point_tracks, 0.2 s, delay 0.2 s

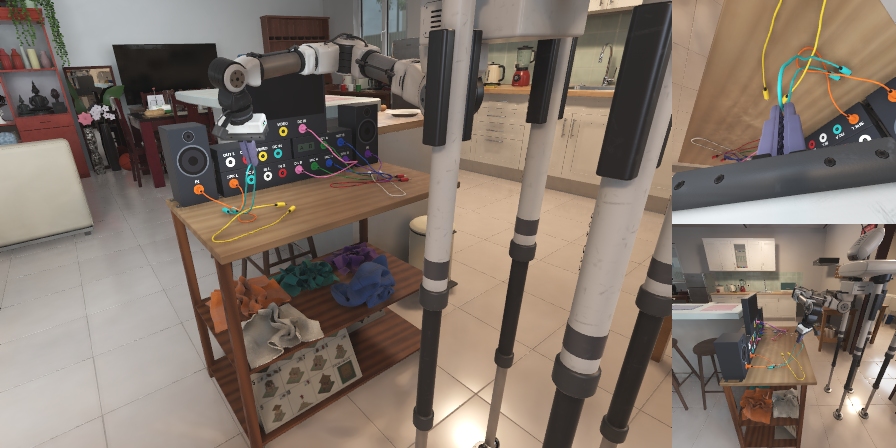R -217 -165 979, 8 71 70, -99 -2 13, 3. Base. Camera 1209, -5 -92 -39
0: (239.1, 117.4, 0.895)
1: (255.4, 159.3, 0.977)
2: (246.8, 159.4, 0.980)
base: (0.000, 0.000, 0.000)

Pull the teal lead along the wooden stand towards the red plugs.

0: (240.3, 76.4, 0.870)
1: (253.7, 124.0, 0.951)
2: (244.2, 124.4, 0.950)
